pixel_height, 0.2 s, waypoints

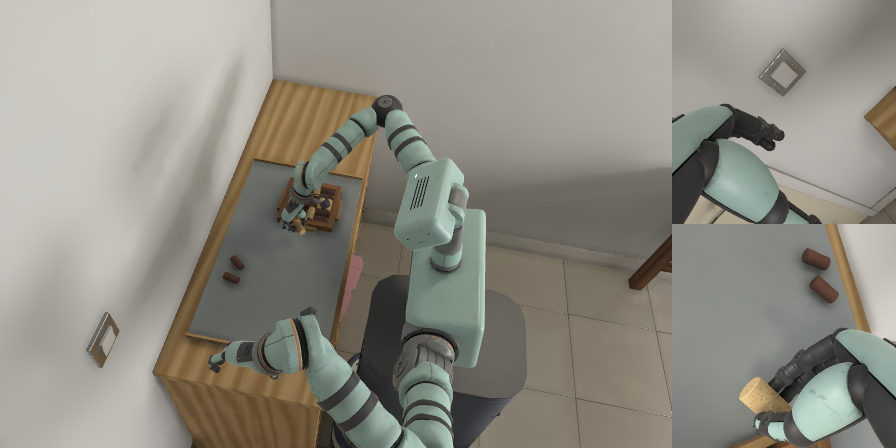R -28 1292 967, 28 95 14, -85 32 -42, 17, tips 13 23 105, 18 52 106, 4 53 106. L -98 912 365, 0 100 0, 98 0 -18, 81, tips 13 10 103, 18 -89 104, 3 -90 105. Base. Camera 1367, 5 80 60, 100 -7 0

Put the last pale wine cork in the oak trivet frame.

R299214073502537494485t501510497i500493498m500497499 L245368455500500500500 B500500500
